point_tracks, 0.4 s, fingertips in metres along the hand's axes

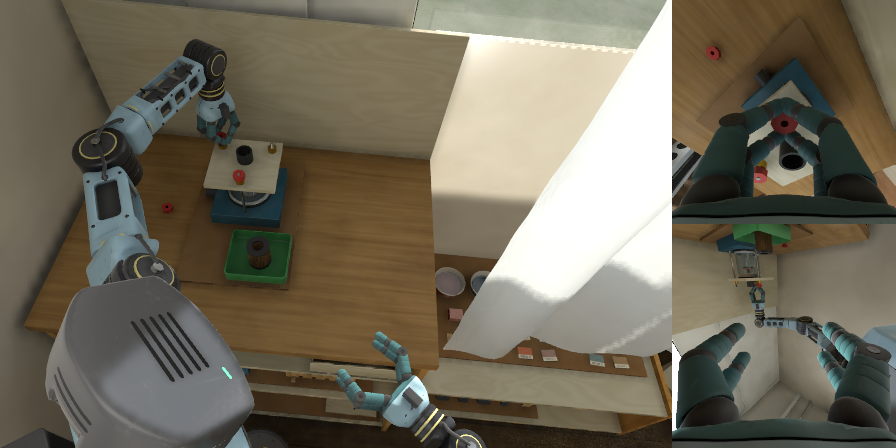R 48 246 844, -71 -60 37, -70 56 -44, 80, tips 19 -48 131, 19 48 131, -19 48 131, -19 -48 131. L -284 -216 1151, -6 57 82, 69 -57 44, 0, tips 20 2 130, 19 -5 130, -19 -5 129, -19 6 130. Base. Camera 1052, 5 -56 -82
0: (412.6, 408.9, 0.800)
1: (379.6, 340.7, 0.866)
2: (342.1, 379.0, 0.823)
3 thumb: (0.019, -0.048, 0.131)
4 index: (0.019, 0.048, 0.131)
5 middle: (-0.019, 0.048, 0.131)
6 ring: (-0.019, -0.048, 0.131)
10: (212.0, 96.8, 1.052)
11: (223.0, 133.3, 1.155)
12: (216.5, 137.3, 1.147)
13 thumb: (0.020, 0.002, 0.130)
14 index: (0.019, -0.005, 0.130)
15 middle: (-0.019, -0.005, 0.129)
16 ring: (-0.019, 0.006, 0.130)
base: (0.000, 0.000, 0.000)

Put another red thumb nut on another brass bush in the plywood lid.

0: (412.6, 409.0, 0.800)
1: (379.6, 340.8, 0.866)
2: (342.1, 379.0, 0.823)
4 index: (0.019, 0.049, 0.131)
6 ring: (-0.019, -0.049, 0.131)
10: (212.8, 99.1, 1.058)
11: (224.6, 137.2, 1.158)
12: (216.4, 137.2, 1.156)
13 thumb: (0.019, -0.004, 0.127)
14 index: (0.019, 0.005, 0.126)
15 middle: (-0.019, 0.004, 0.125)
16 ring: (-0.019, -0.005, 0.125)
